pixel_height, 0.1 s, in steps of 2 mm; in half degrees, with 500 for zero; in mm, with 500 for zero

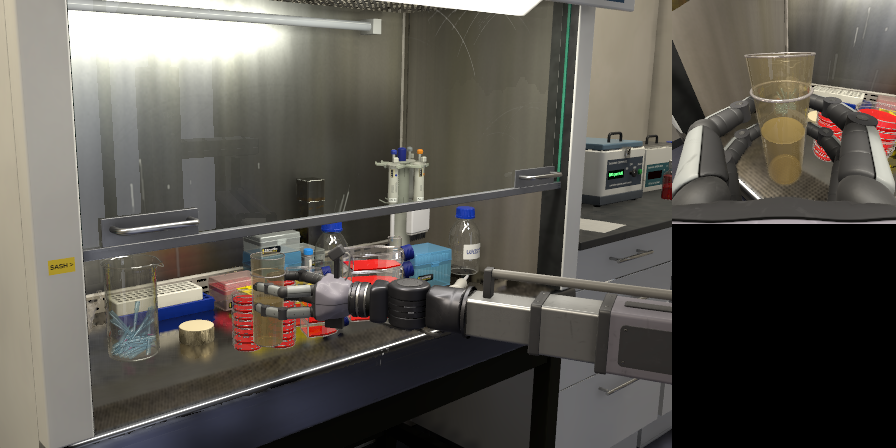R -115 353 1188, -97 0 26, 26 0 97, 48, tips 18 -33 146, 18 31 146, -18 31 146, -18 -32 146. Camera 1296, 0 19 98, 100 -1 0

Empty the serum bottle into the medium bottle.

R294286471500507500486t500515496i500478494m500477494r500523494
